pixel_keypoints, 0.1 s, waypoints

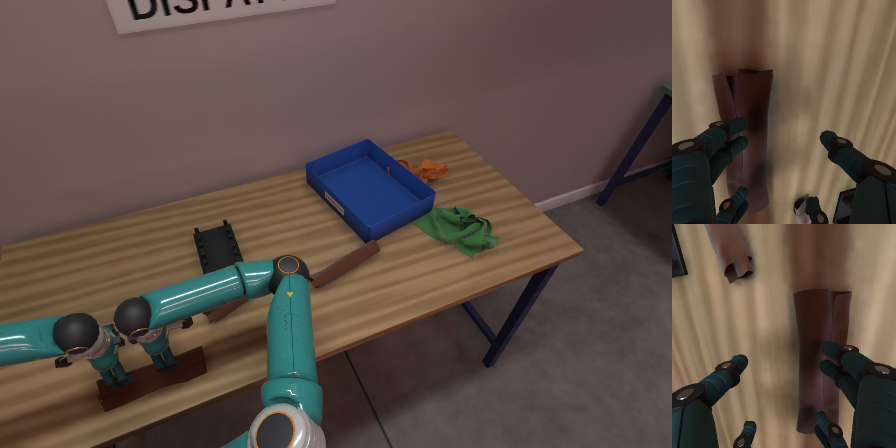R -403 286 975, -11 48 87, 37 83 -41, 79, tips 0 -49 145, 12 48 147, -12 47 147. L -498 311 949, -12 49 87, -38 -83 41, 79, tips 0 49 145, 12 -48 147, -12 -48 147. Base. Camera 977, 1 -69 -72

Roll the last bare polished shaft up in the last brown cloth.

R319664512328652512337716509t500500500i500500500m500500500 L267688511283672511290738509t500500500i500499500m500500500 B500500500
